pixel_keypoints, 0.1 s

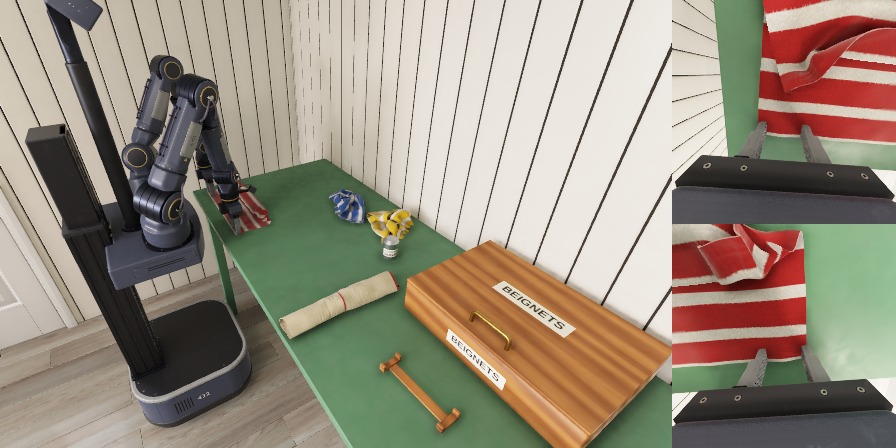R -389 12 1412, 1 84 55, 53 46 -71, 49. L -568 -147 1659, 1 84 54, 53 46 -72, 48. Base. Camera 794, -1 -84 -55

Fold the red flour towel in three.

R394465502 L370415501 B500500500
